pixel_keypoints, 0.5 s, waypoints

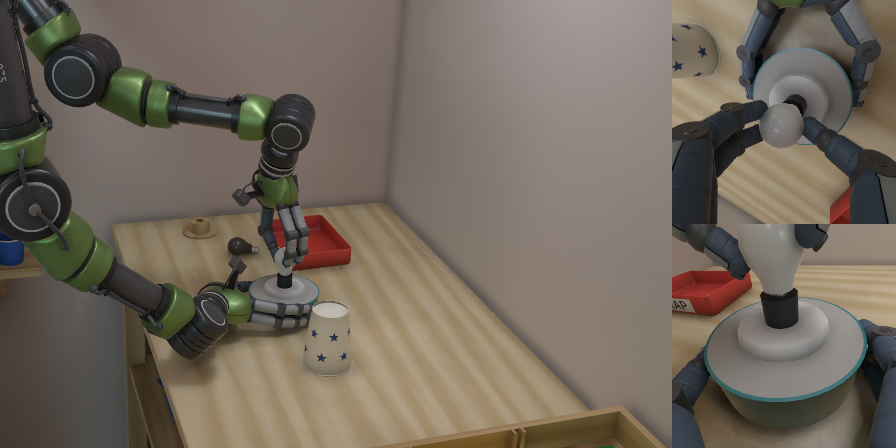R -100 130 1707, 71 -2 70, 66 34 -67, 112, tips 0 -64 145, 12 66 147, -12 65 147. L -88 54 1684, 12 98 16, -59 -6 81, 27, tips 0 22 145, 12 -22 146, -12 -22 146. Base. Camera 835, 6 -91 -40

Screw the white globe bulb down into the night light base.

R387619500421592497463632503t500537500i500471502m500473502 L467443501456545497445545504t500476490i500521492m500518493 B500500500
